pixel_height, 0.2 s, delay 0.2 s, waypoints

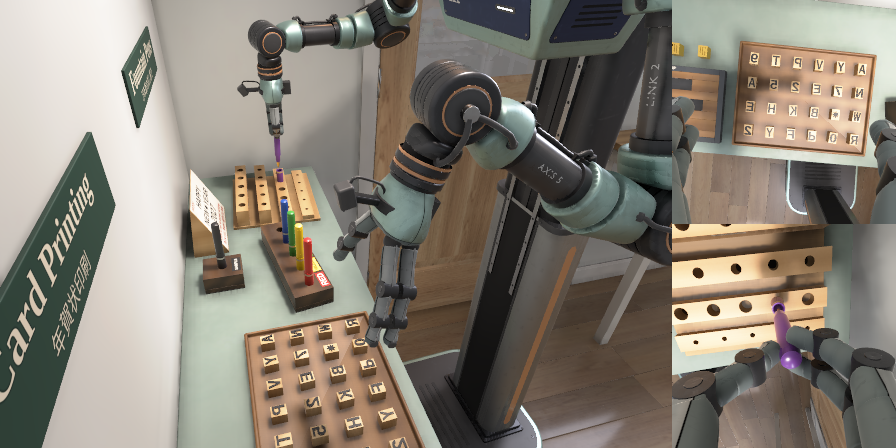R -156 444 1086, 1 100 10, -16 -9 98, 2, tips 0 -10 144, 12 10 145, -12 9 146. L 30 356 388, -35 93 -11, -29 0 96, 126, tips 0 75 145, 12 -74 147, -12 -74 147. Base. Camera 625, 0 56 83, 100 0 0

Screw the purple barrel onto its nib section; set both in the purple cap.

R277145141501500498498t500516492i500487495m500484493 L359287269501500500500 B500500500
